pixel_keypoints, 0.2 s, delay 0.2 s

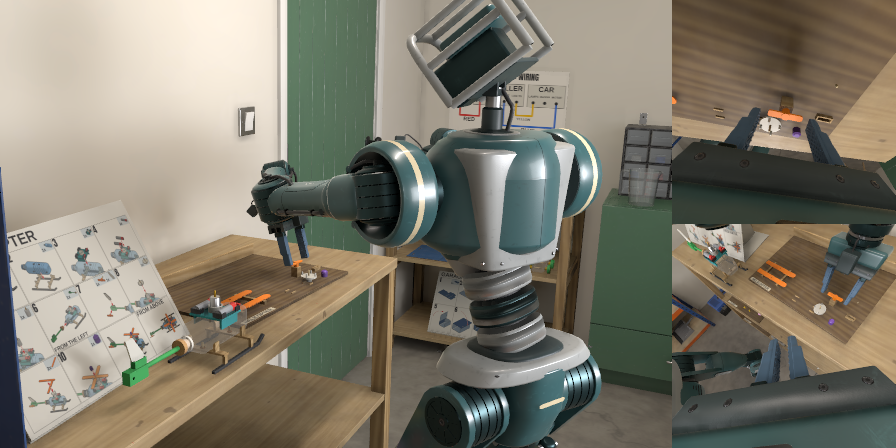R 116 -36 1670, -67 74 -8, -36 -24 90, 12. L -97 81 1788, 22 97 11, 49 -21 85, 64. Base. Camera 1423, 2 -97 -24

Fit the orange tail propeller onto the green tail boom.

R584418500552477500546473500 L449481501469546501450558501 B500500500
